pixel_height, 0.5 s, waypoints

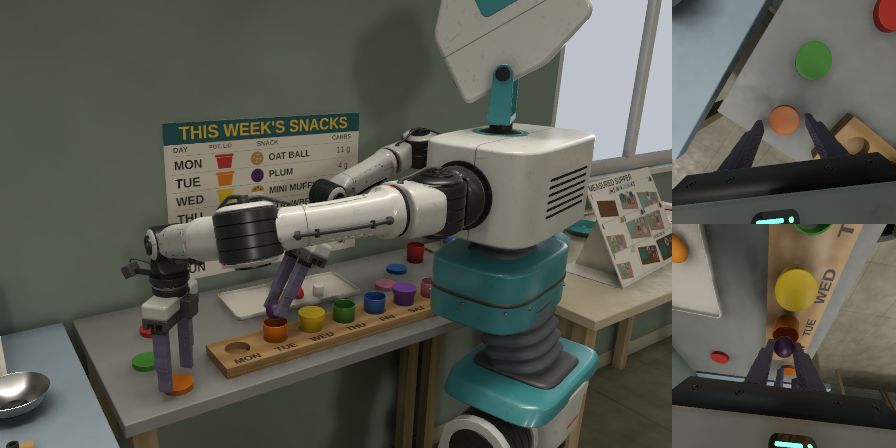R -115 540 1135, -40 88 -27, 55 0 -83, 34. L -285 601 974, 1 100 0, 20 0 98, 75. Base. Camera 633, 1 30 95, 100 -2 0

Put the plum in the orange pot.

R275313078500500500497 L176380014500500500500
